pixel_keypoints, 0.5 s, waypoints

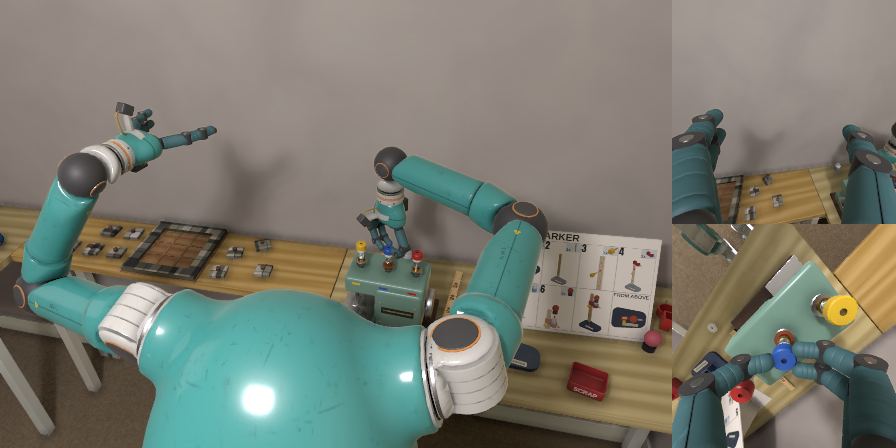R 126 64 1210, 4 81 58, -53 -48 70, 17, tips 0 -18 129, 12 16 131, -12 15 131. L -311 -193 1001, 40 -49 77, 91 22 -34, 126, tips 0 75 145, 12 -74 147, -12 -74 147. Base. Camera 985, -4 -81 -59

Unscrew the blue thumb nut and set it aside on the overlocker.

R553477500557539511547541488t500509496i500489495m500491496 L298386499372360499312342499 B500500500
